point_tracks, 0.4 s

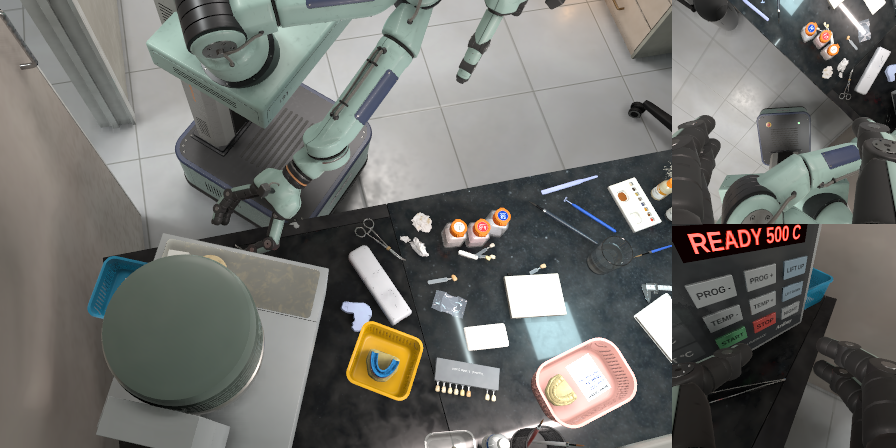R -215 23 1262, -71 65 28, -59 -76 26, 74, tips 0 -49 177, 15 47 178, -15 48 178. L 271 -333 1043, -5 36 93, -53 78 -33, 152, tips 0 92 177, 15 -91 178, -15 -91 178. Camera 1271, 5 -36 -93
0: (272.7, 196.6, 1.228)
1: (246.9, 250.5, 1.249)
2: (223.0, 216.9, 1.274)
3: (0.000, -0.049, 0.177)
4: (0.015, 0.047, 0.178)
5: (-0.015, 0.048, 0.178)
10: (509.6, -14.7, 0.931)
11: (465.4, 68.8, 1.014)
12: (508.9, 3.5, 1.071)
13: (0.000, 0.092, 0.177)
14: (0.015, -0.091, 0.178)
15: (-0.015, -0.091, 0.178)

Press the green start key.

0: (270.6, 199.3, 1.227)
1: (245.1, 253.2, 1.249)
2: (221.1, 219.7, 1.274)
3: (0.000, -0.049, 0.176)
4: (0.015, 0.048, 0.178)
5: (-0.015, 0.047, 0.178)
10: (509.5, -14.9, 0.931)
11: (465.3, 68.6, 1.014)
12: (508.9, 3.3, 1.071)
